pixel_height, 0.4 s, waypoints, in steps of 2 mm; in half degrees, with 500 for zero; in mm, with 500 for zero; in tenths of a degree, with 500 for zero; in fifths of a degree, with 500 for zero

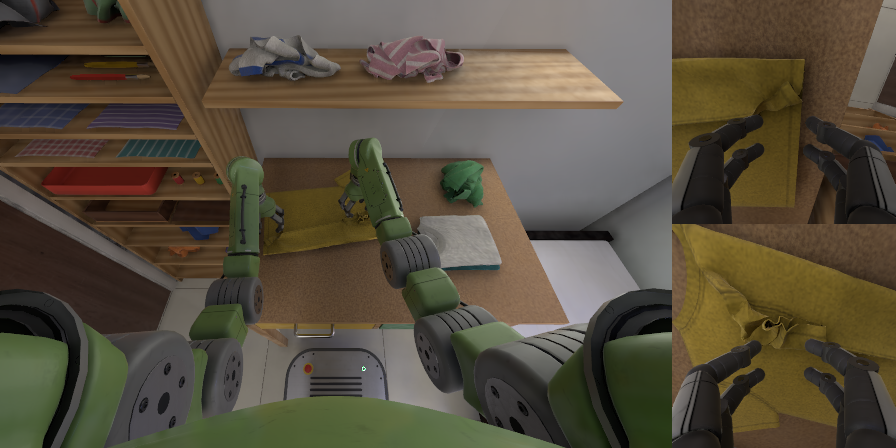R 73 694 513, -2 100 5, -88 0 -48, 48, tips 18 -32 147, 18 31 147, -18 31 147, -18 -31 147. L -230 698 437, 0 100 0, -99 0 -12, 47, tips 18 31 147, 18 -31 147, -18 -31 146, -18 31 147. Base. Head 0 57. Camera 1547, 0 84 54, 100 0 0

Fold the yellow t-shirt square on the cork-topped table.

R362196445529510513507t500497500i500505500m500505500r500495500 L267212444531500504505t500503500i500497500m500498500r500503500 B500500500
